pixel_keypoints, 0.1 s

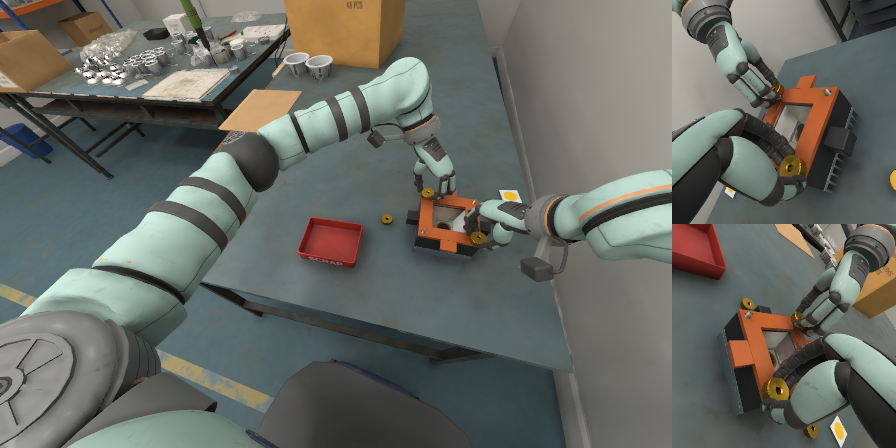R 260 26 408, 11 56 82, -34 -75 57, 20, tips 13 24 104, 17 57 105, 4 56 104. L 194 -68 478, 10 55 83, -70 -56 45, 20, tips 12 -24 104, 18 -56 104, 3 -56 104. Base. Camera 464, -11 -55 -83

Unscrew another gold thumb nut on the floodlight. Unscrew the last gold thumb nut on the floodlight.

R677454498648525514634513486t502518494i500488497m500496499 L606380499583449487596453511t502483494i500511497m500505498 B500500500
